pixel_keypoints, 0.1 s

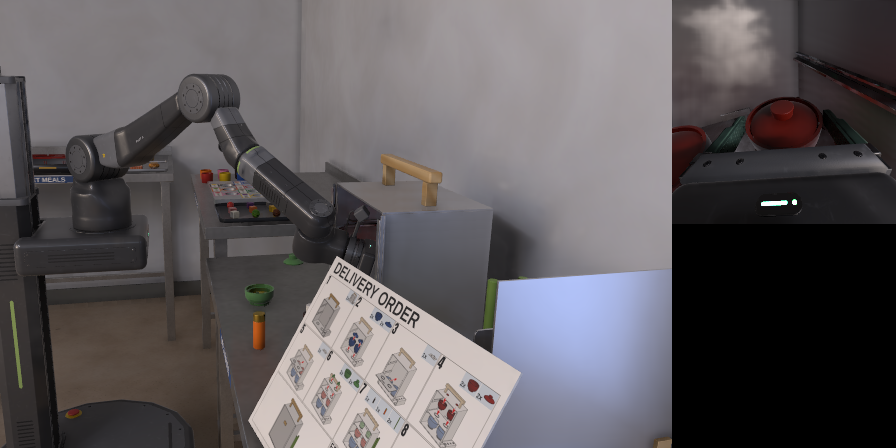R 165 99 1211, 96 30 0, -8 24 -97, 110. Base. Camera 1306, 3 -97 -24

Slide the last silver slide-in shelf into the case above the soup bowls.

R511544499566555499567585499 B500500500
